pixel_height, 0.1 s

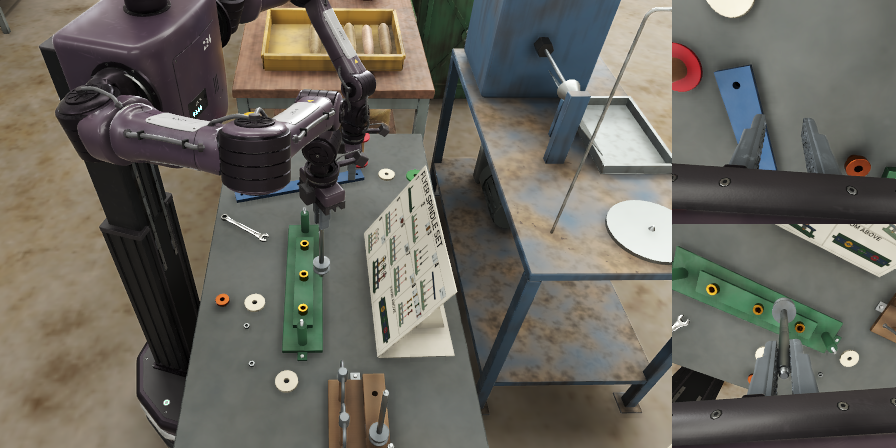R -16 847 834, 0 100 0, 52 0 -86, 11. L 65 1054 1244, 0 100 0, 2 0 -100, 34. Base. Camera 1124, 1 72 70, 100 -2 0

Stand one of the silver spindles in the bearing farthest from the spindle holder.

R311203277500500500490 L350170071500500500500 B500500500
